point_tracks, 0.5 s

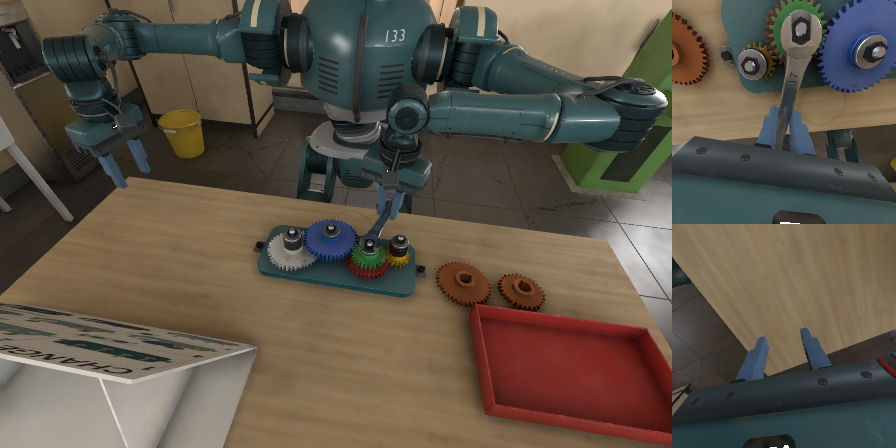R -398 -98 635, -3 72 70, -40 63 -66, 46. L 102 -27 643, -3 71 70, -87 -36 33, 17. Base. Camera 502, 3 -72 -69
0: (101.8, 114.3, 0.552)
1: (144.3, 164.0, 0.657)
2: (116.7, 181.9, 0.614)
10: (396.7, 157.5, 0.559)
11: (378.2, 206.1, 0.650)
12: (395.4, 212.6, 0.637)
base: (0.000, 0.000, 0.000)

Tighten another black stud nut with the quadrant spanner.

0: (101.9, 114.2, 0.551)
1: (144.4, 163.9, 0.657)
2: (116.8, 181.8, 0.613)
10: (397.1, 158.2, 0.558)
11: (383.0, 208.4, 0.645)
12: (392.3, 211.9, 0.638)
